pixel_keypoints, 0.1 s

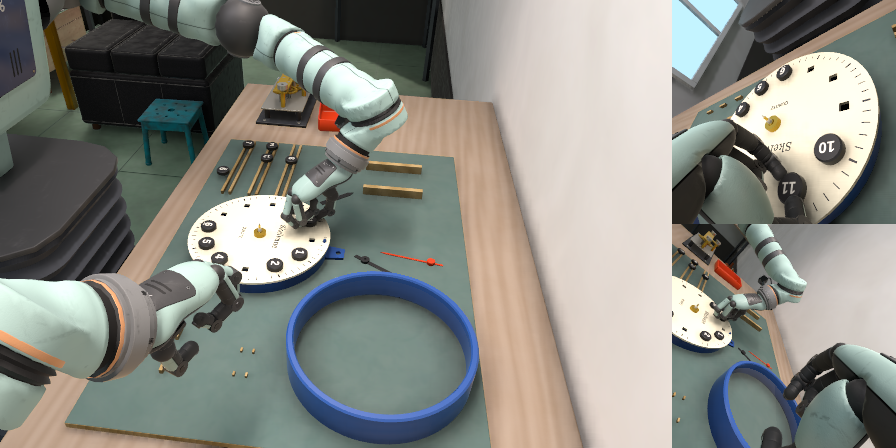R -106 94 448, 16 61 78, 55 -70 44, 17, tips 14 18 90, 14 60 92, 5 37 62. L -40 1 806, -3 76 65, 85 -32 41, 10, tips 15 -23 90, 15 -54 92, 6 -38 53. Base. Camera 520, 3 -80 -60

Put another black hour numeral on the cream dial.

R318544500364685502389640498t499500500i500501500 L473409506479502503468508508t501479489i504520487m500500500 B500500500
